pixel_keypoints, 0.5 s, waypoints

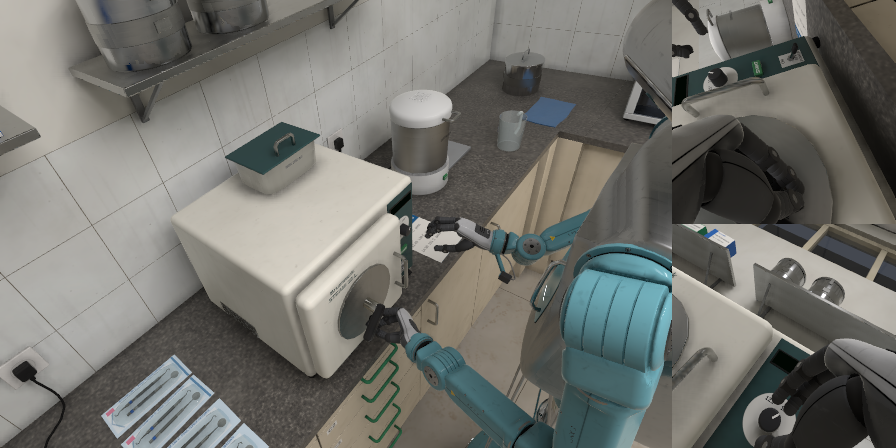R 254 43 1085, -77 26 58, -54 -76 -37, 32, tips 15 23 124, 21 70 125, 4 70 125. L 90 250 1023, -80 18 57, -21 80 -57, 0, tips 16 -42 123, 22 -52 126, 4 -49 125. Camera 1002, -12 -74 -66

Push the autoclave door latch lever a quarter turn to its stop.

R642506500600532499593514501t500500500i500500500 L578654496527662474530652479t499498500i499503499m500501500
